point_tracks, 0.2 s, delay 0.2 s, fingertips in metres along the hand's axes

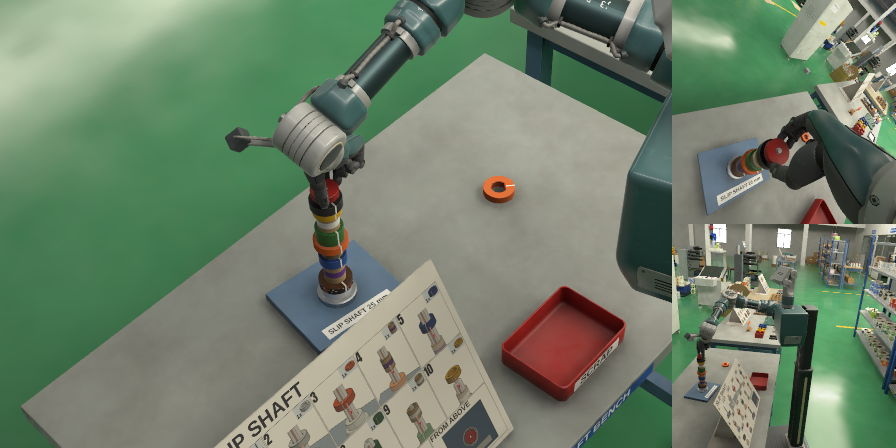R -12 -51 1609, 9 68 73, 18 -73 66, 32, tips 16 24 124, 24 73 125, 5 68 124, -10 40 62, -21 40 56. Base. Camera 1396, -8 -68 -73
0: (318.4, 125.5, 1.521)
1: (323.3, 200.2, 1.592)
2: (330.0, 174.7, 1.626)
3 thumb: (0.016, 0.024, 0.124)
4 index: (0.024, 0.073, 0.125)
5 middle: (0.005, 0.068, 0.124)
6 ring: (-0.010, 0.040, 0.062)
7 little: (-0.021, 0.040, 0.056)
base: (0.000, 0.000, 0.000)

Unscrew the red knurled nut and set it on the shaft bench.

0: (318.3, 124.0, 1.522)
1: (329.8, 194.6, 1.597)
2: (323.5, 177.2, 1.622)
3 thumb: (0.016, 0.049, 0.115)
4 index: (0.023, 0.057, 0.121)
5 middle: (0.006, 0.059, 0.121)
6 ring: (-0.010, 0.041, 0.057)
7 little: (-0.021, 0.040, 0.053)
base: (0.000, 0.000, -0.001)
